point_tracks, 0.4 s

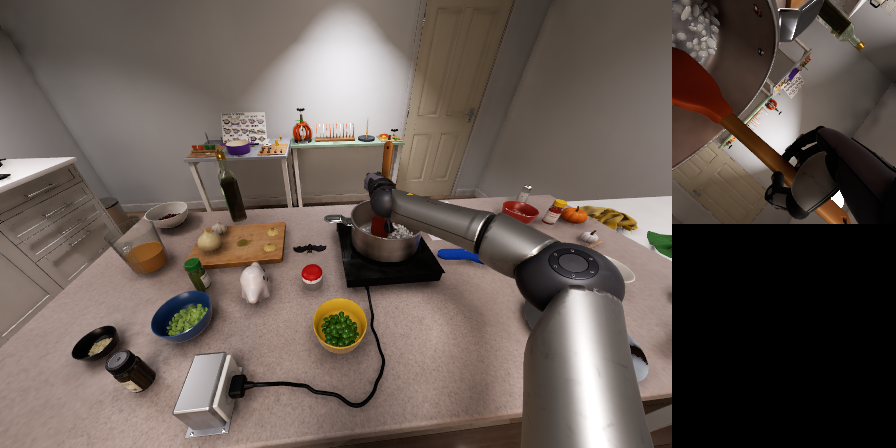R 148 -123 666, 65 -28 71, -75 -38 54, 7, tips 13 25 90, 15 52 91, 5 38 53, -8 37 47. Base. Head -6 35. Camera 1466, 0 -81 -58
0: (362.1, 188.9, 0.581)
1: (388.8, 183.1, 0.658)
2: (380.9, 180.5, 0.673)
3: (0.013, 0.025, 0.090)
4: (0.015, 0.052, 0.091)
5: (0.005, 0.038, 0.053)
6: (-0.008, 0.037, 0.047)
base: (0.000, 0.000, 0.000)
head: (-0.100, 0.617)

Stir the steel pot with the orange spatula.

0: (361.9, 185.3, 0.596)
1: (387.0, 179.7, 0.675)
2: (381.3, 177.9, 0.686)
3: (0.017, 0.048, 0.077)
4: (0.020, 0.029, 0.075)
